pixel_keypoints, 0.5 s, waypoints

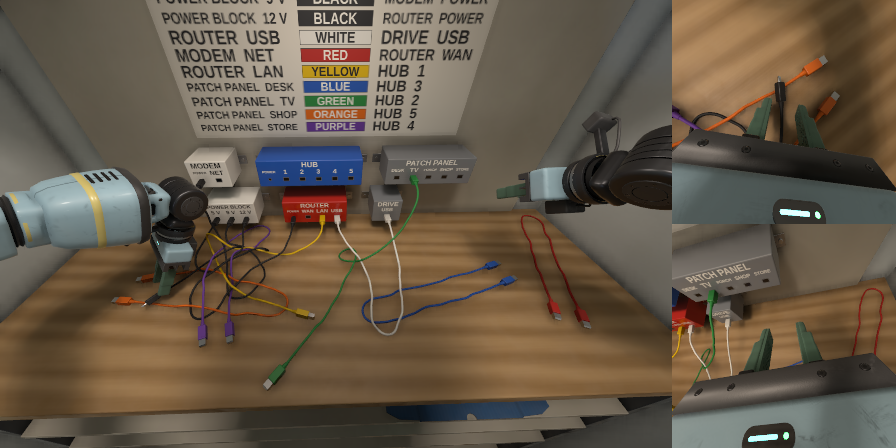R 351 -62 474, -8 0 100, 100 -6 8, 34. L -387 132 534, -40 87 28, -67 -48 57, 34. Base. Head 0 40. Camera 480, 0 -76 -64

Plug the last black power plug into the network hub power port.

R742436499663453500688451499 L332529489318588486323608493 B500500500
